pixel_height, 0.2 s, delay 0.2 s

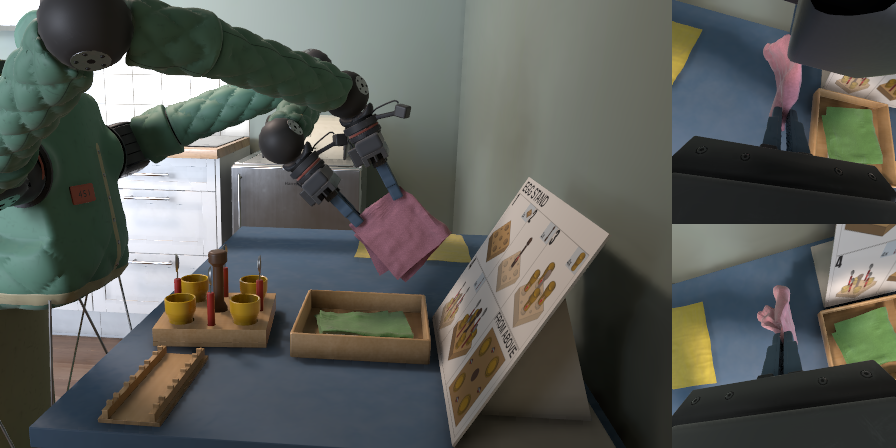R 118 207 1215, 48 87 -4, -10 0 -100, 3. L 44 262 1223, 70 71 -6, -9 0 -100, 8. Base. Camera 419, 0 22 98, 100 -2 0

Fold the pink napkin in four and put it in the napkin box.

R395192211499500498498 L356219154499500498496 B500500500
